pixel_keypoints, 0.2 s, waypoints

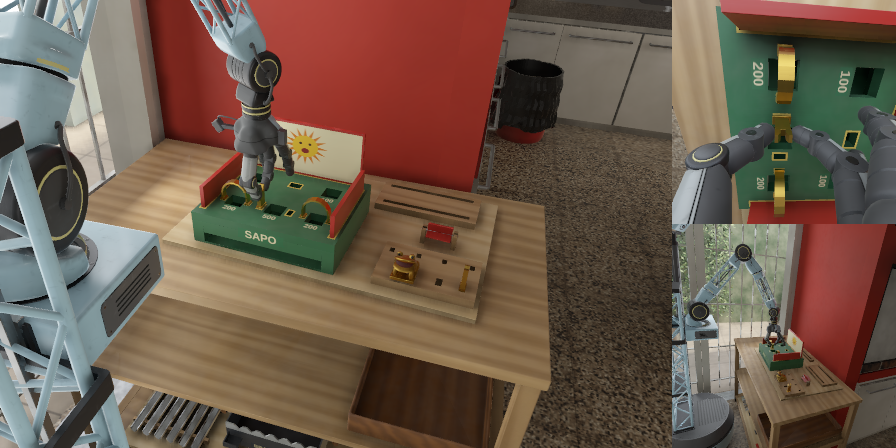R -170 -86 1246, -3 80 60, 33 -56 76, 18, tips 0 -23 176, 30 95 176, 0 18 178, -30 95 176. Camera 777, 4 -83 -56

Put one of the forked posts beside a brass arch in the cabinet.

R422361493422438495428428491t500500500i500501499m500500499r500500500
